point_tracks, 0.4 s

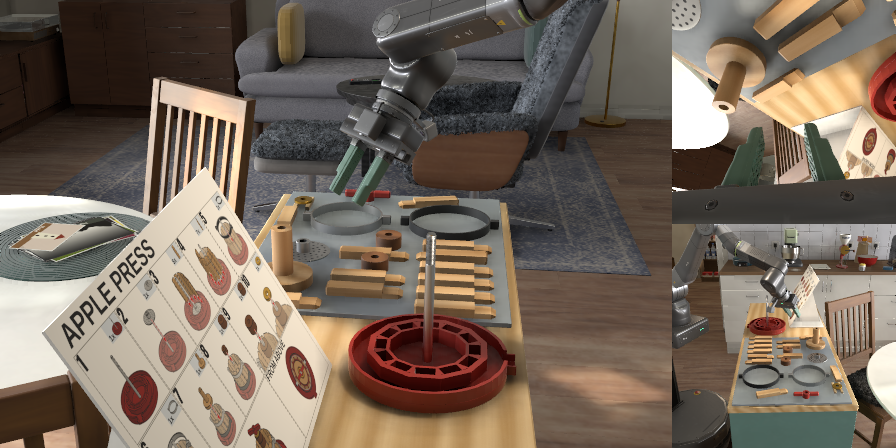R 20 -48 1216, -49 87 -2, 70 38 -61, 36. Base. Camera 561, -1 -93 -36
0: (388.9, 118.6, 1.219)
1: (335.1, 183.4, 1.233)
2: (362.3, 197.0, 1.199)
base: (0.000, 0.000, 0.000)

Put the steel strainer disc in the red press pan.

0: (365.1, 134.1, 1.320)
1: (313.8, 192.3, 1.333)
2: (335.2, 203.6, 1.293)
